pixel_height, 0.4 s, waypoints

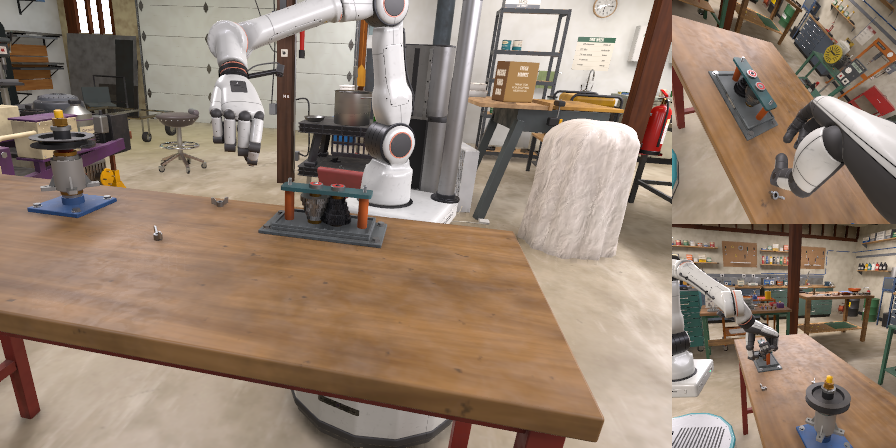R -183 225 952, -1 100 -3, 31 -3 -95, 11, tips 24 43 155, 25 91 157, 9 62 105, -14 57 94, -30 55 84. Base. Camera 334, 2 35 94, 100 -5 0

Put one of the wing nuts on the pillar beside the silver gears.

R219180057503500500499t499500500i500500500m500500500r500500500l500500500 B500500500
